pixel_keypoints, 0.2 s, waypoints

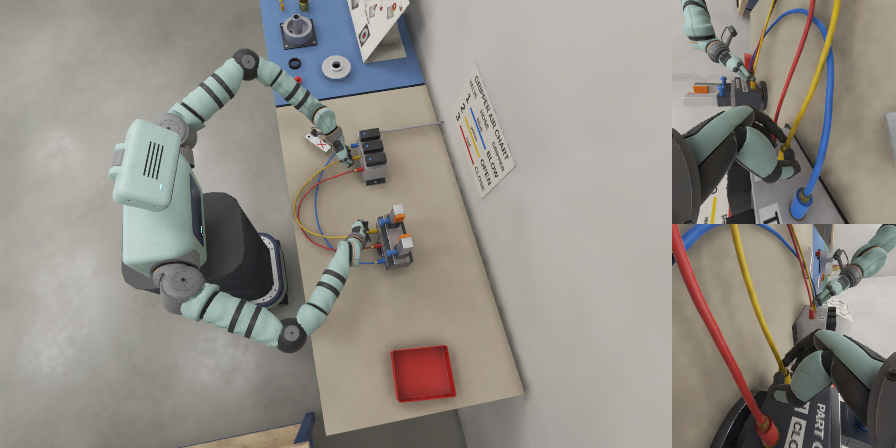R 114 30 1233, 60 15 79, -18 -93 31, 4, tips 15 27 90, 15 51 92, 5 37 62. L 60 -244 1325, 58 16 80, -17 -93 32, 4, tips 15 -27 91, 15 -50 92, 6 -36 62. Base. Camera 1227, 0 -32 -95

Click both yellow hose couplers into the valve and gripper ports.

R513504500532514501532508499t500502500i501495500m500500499 L496386499514400499515404501t500498500i500505500m500500500 B500500500
